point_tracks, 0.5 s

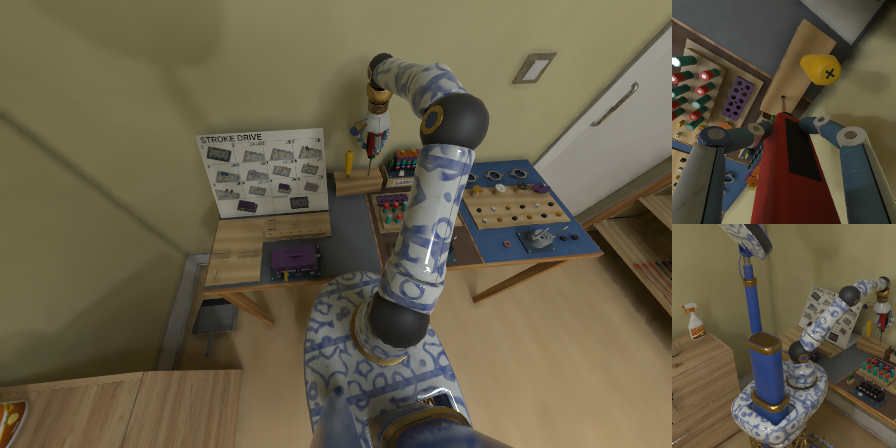R 130 -269 789, 5 47 88, -12 -87 48, 36, tips 0 -22 143, 24 15 146, -27 5 145. Base. Head -14 57. Camera 720, 0 -54 -84
0: (375.6, 116.2, 0.684)
1: (373.4, 152.3, 0.776)
2: (370.2, 141.1, 0.803)
3: (0.000, -0.022, 0.143)
4: (0.024, 0.015, 0.146)
5: (-0.027, 0.005, 0.145)
base: (0.000, 0.000, 0.000)
head: (-0.251, 1.001)

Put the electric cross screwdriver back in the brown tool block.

0: (373.4, 129.5, 0.723)
1: (371.1, 160.8, 0.819)
2: (368.9, 152.8, 0.838)
3: (0.000, 0.006, 0.127)
4: (-0.016, -0.013, 0.111)
5: (0.019, -0.008, 0.113)
head: (-0.253, 1.000)
